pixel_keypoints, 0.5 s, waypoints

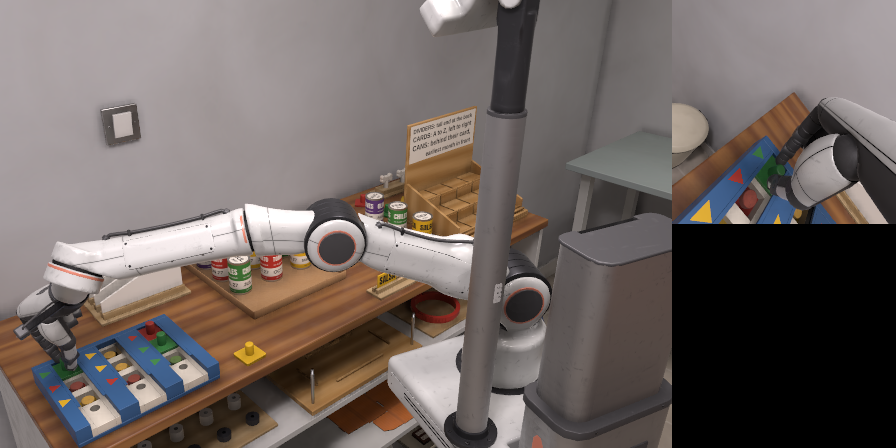R -522 253 1215, 5 82 58, -83 -28 48, 8, tips 22 44 177, 23 81 179, 9 64 89, -14 61 80, -31 59 72. Base. Camera 820, 0 -90 -44

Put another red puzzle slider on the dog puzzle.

R258556560283632551268619560t499488500i499518500m500498513r500497510l501496509 B500500500
